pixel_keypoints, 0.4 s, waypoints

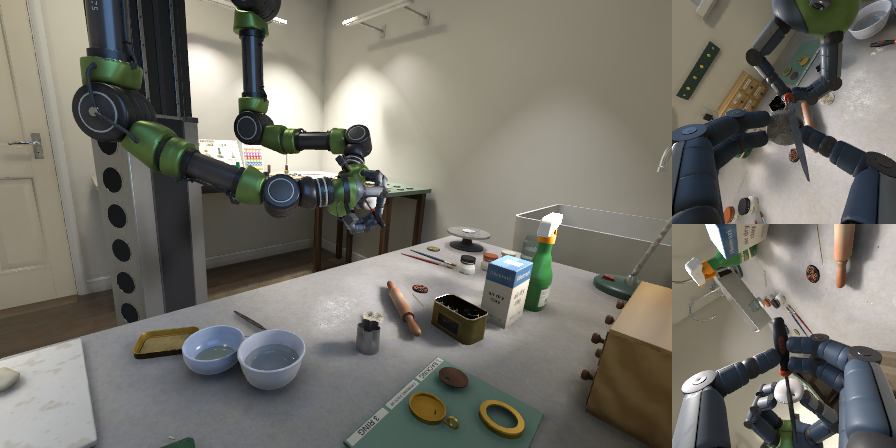R 98 -14 727, 72 39 57, -64 68 35, 5, tips 0 -12 128, 12 11 130, -12 10 130. L 86 -55 780, 32 64 -70, -74 63 23, 27, tips 0 23 128, 12 -21 132, -12 -23 131. Base. Camera 360, 5 -97 -25

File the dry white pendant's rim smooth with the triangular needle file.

R507462482548492485542500482t500508495i500491494m500492496 L516428499529473501538459498t500489495i500511495m500510495 B500500500
